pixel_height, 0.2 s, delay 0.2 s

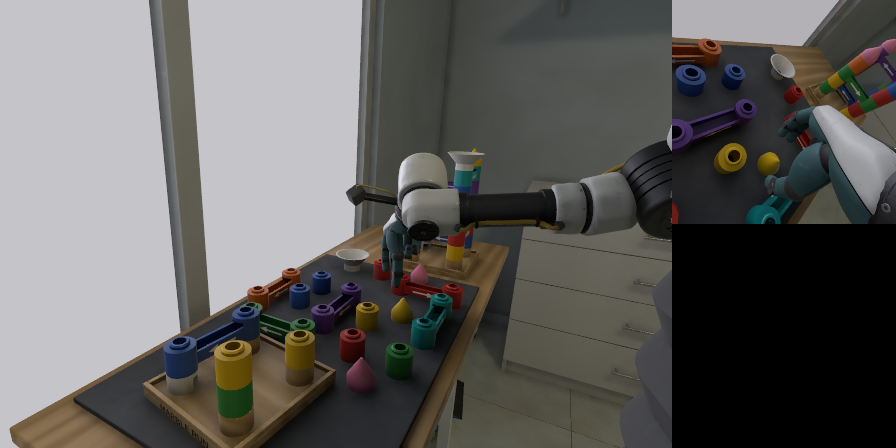R 117 292 706, -1 100 0, -2 0 100, 56, tips 15 11 124, 24 82 125, 6 83 125, -10 40 66, -21 40 59. Base. Camera 410, 1 27 96, 100 -2 0

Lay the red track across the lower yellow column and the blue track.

R417266100500543499501t500500500i500500500m500500500r500500500l500500500 B500500500
